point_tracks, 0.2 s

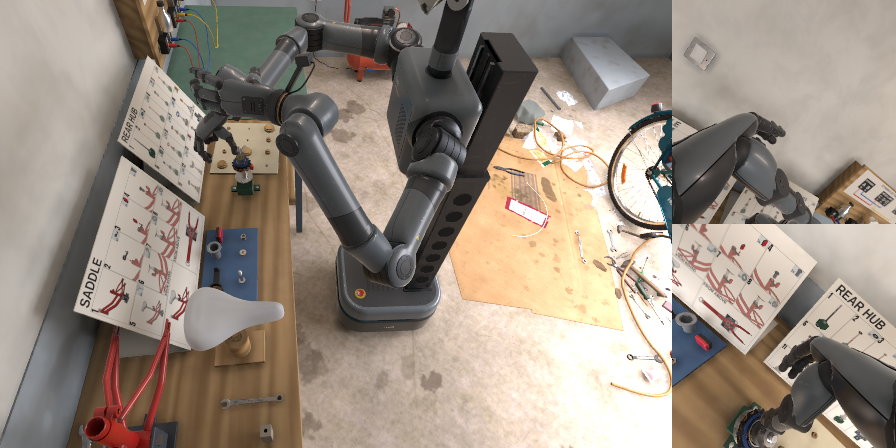R -340 -207 1113, 14 61 78, -96 26 -3, 60, tips 20 6 124, 27 82 125, 6 82 125, -13 41 67. L -218 -297 755, -46 -62 64, 89 -26 38, 96, tips 17 13 122, 29 -106 123, 6 -107 125, -18 -107 121. Base. Camera 1754, 7 -61 -79
0: (202.2, 118.9, 1.019)
1: (232.3, 149.1, 1.115)
2: (205.8, 156.1, 1.112)
3: (0.020, 0.006, 0.124)
4: (0.027, 0.082, 0.125)
5: (0.006, 0.082, 0.125)
6: (-0.013, 0.041, 0.067)
10: (243.7, 98.7, 0.678)
11: (253.8, 70.7, 0.777)
12: (195.5, 77.1, 0.733)
13: (0.017, 0.013, 0.122)
14: (0.029, -0.106, 0.123)
15: (0.006, -0.107, 0.125)
16: (-0.018, -0.107, 0.121)
base: (0.000, 0.000, 0.000)

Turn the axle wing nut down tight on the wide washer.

0: (202.8, 114.0, 1.032)
1: (231.2, 144.6, 1.128)
2: (207.5, 150.8, 1.125)
3: (0.018, 0.014, 0.124)
5: (0.006, 0.082, 0.124)
6: (-0.013, 0.041, 0.066)
10: (243.5, 98.5, 0.679)
11: (253.6, 70.6, 0.777)
12: (195.3, 77.0, 0.733)
